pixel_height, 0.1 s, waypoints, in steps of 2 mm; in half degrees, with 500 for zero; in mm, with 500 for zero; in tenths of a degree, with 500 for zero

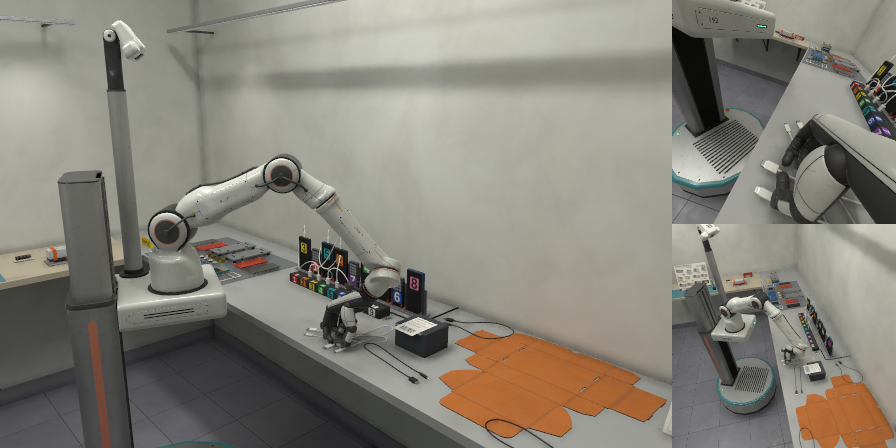R -10 759 1528, -21 94 -26, -61 8 79, 2, tips 24 49 154, 26 84 156, 9 62 105, -14 57 94, -30 55 85. Base. Camera 1538, 0 24 97, 100 1 0

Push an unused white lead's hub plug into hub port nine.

R333345389500498499498t500506500i500492500m500500500r500500499l500500500 B500500500
